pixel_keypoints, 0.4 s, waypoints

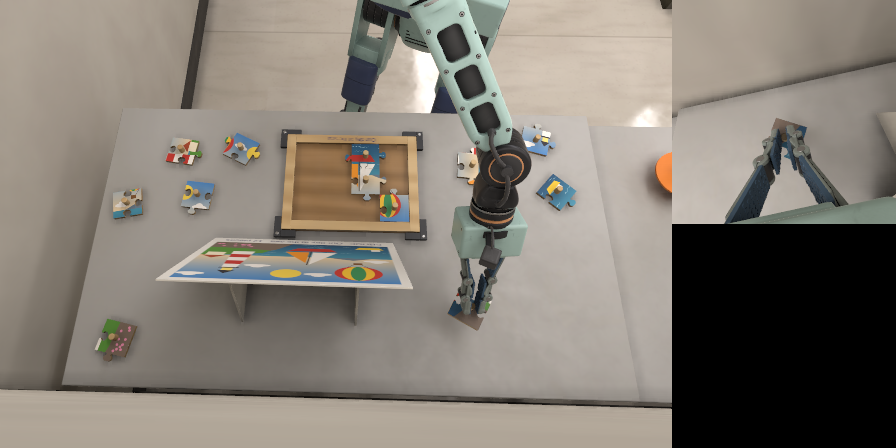R 238 134 804, 3 81 59, -100 4 0, 10. Base. Camera 895, -1 -35 -94

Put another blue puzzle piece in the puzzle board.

R652489523628570522618563527 B500500500
